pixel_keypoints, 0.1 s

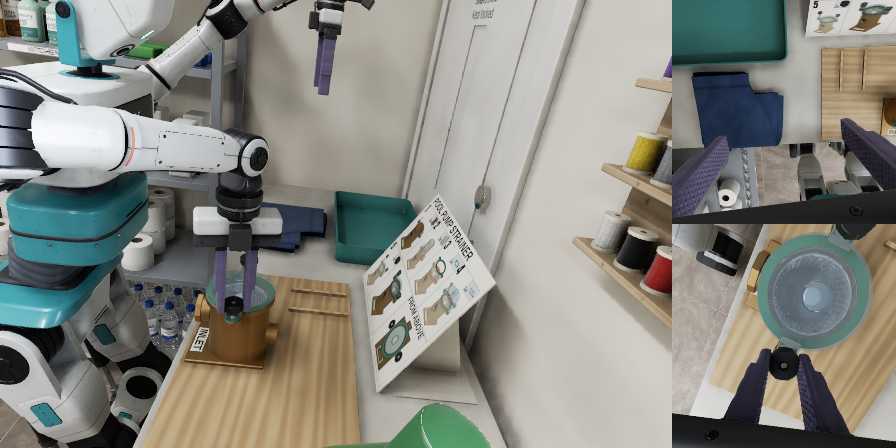R -171 132 730, -14 90 40, 95 0 32, 30. L -36 -336 1063, -14 91 40, 12 42 -90, 128. Base. Camera 602, 14 -90 -40

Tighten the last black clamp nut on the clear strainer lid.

R401521500376618497418615503 L491213500 B500500500
